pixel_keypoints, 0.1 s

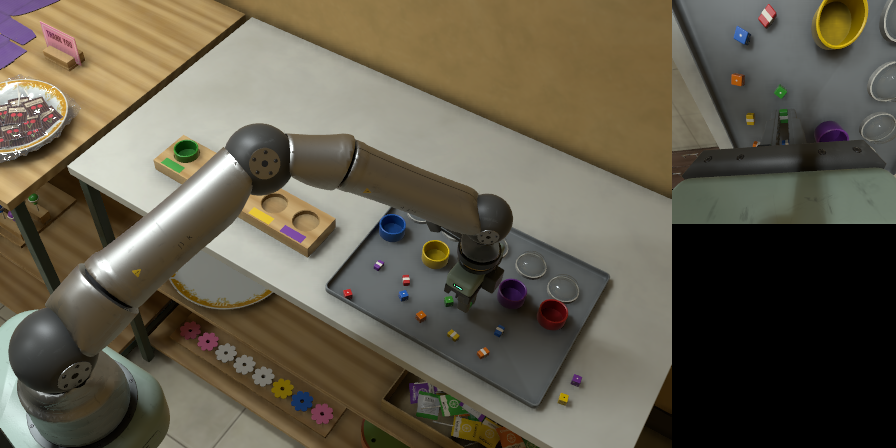R 228 134 1373, -1 64 77, 60 -61 51, 11. Base. Camera 1181, 1 -64 -77

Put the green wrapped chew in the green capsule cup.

R622524497609595498616581496 B500500500
